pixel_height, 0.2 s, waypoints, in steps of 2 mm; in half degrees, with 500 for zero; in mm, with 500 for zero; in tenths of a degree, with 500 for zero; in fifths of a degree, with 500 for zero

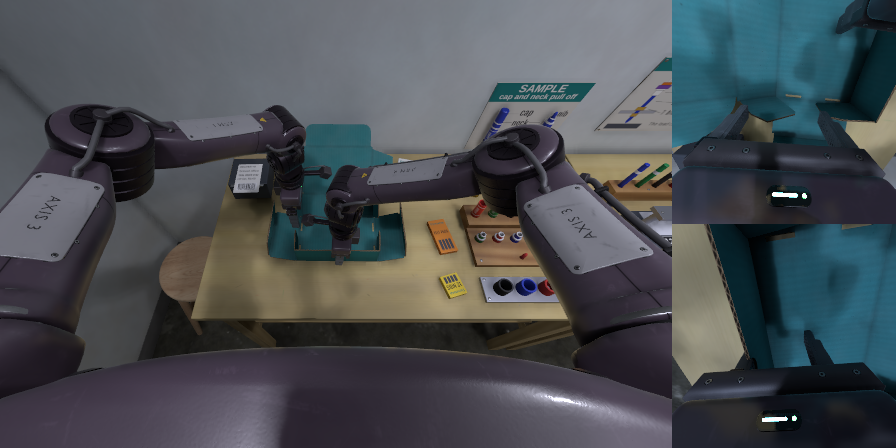R 10 711 351, -5 100 1, 5 0 100, 57. L -111 644 457, 0 100 4, -1 4 -100, 101. Base. Head 0 58. Camera 1526, 0 85 53, 100 0 0

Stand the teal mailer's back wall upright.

R339252402498500501501 L295212441496500500474 B500500500
